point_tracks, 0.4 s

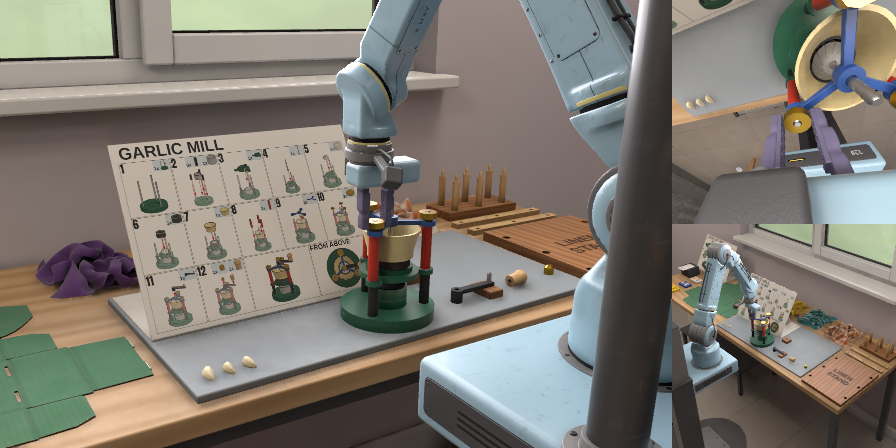R 45 -6 1088, -2 96 29, 87 -13 48, 27. Base. Camera 1252, 1 -96 -29
0: (368.9, 137.7, 1.053)
1: (352.4, 221.1, 1.077)
2: (379.5, 217.1, 1.100)
base: (0.000, 0.000, 0.000)

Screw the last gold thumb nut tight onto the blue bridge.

0: (368.9, 138.2, 1.056)
1: (353.5, 219.8, 1.087)
2: (379.0, 218.7, 1.095)
